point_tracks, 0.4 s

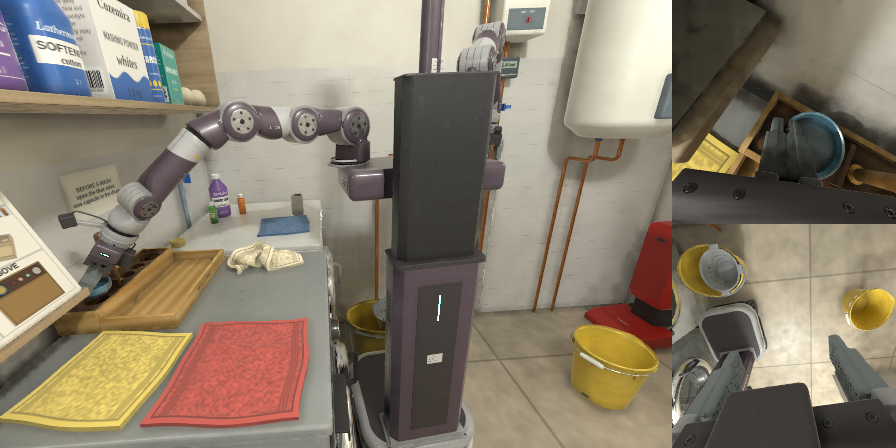R 619 -259 1255, 4 94 34, 99 -9 12, 94. L -540 137 645, -55 83 4, -39 -29 87, 4. Base. Camera 416, -4 -94 -34
0: (486.6, 131.2, 1.214)
1: (470.2, 162.0, 1.248)
2: (495.5, 160.3, 1.261)
10: (113.6, 240.5, 0.641)
11: (86.2, 284.1, 0.656)
12: (82.2, 289.6, 0.635)
base: (0.000, 0.000, 0.000)

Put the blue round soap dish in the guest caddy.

0: (486.5, 131.2, 1.214)
1: (470.1, 162.0, 1.248)
2: (495.5, 160.3, 1.261)
10: (115.0, 246.4, 0.645)
11: (87.4, 290.0, 0.658)
12: (84.2, 294.6, 0.641)
